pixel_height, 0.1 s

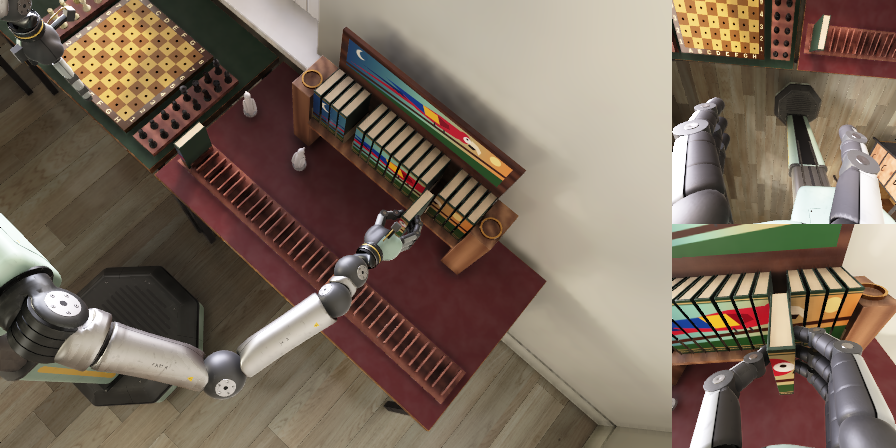R 248 1245 408, 63 40 66, 73 -2 -68, 20, tips 0 -21 144, 23 17 147, 0 17 146, -23 16 147. L -543 1044 669, 0 100 0, 74 0 -67, 126, tips 0 76 145, 23 -74 147, 0 -74 147, -23 -74 147. Base. Camera 1552, 6 95 30, 100 -6 0

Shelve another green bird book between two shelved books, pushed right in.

R408217307500500500485t500524489i500485494m500487495r500485494 L062072507500500500500 B500500500
